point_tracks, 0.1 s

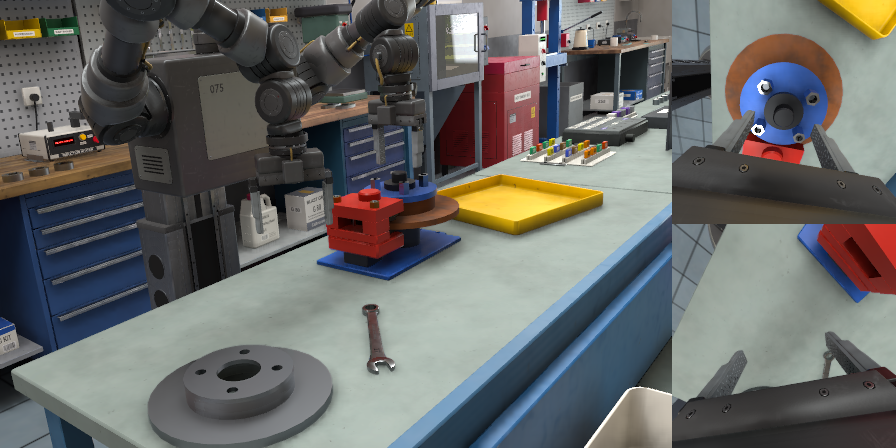R -72 -4 1153, 7 96 28, 97 -13 20, 110. L 128 -131 1359, 7 96 28, 77 13 -63, 79. Base. Camera 459, -7 -96 -29
0: (287.3, 151.9, 1.119)
1: (255.9, 225.2, 1.140)
2: (329.9, 215.8, 1.166)
10: (395.1, 99.1, 1.325)
11: (418.1, 160.3, 1.328)
12: (378.1, 156.9, 1.390)
base: (0.000, 0.000, 0.000)

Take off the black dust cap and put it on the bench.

0: (287.3, 151.8, 1.119)
1: (255.9, 225.1, 1.140)
2: (329.9, 215.6, 1.166)
10: (395.2, 108.8, 1.331)
11: (411.5, 169.0, 1.344)
12: (384.6, 166.4, 1.386)
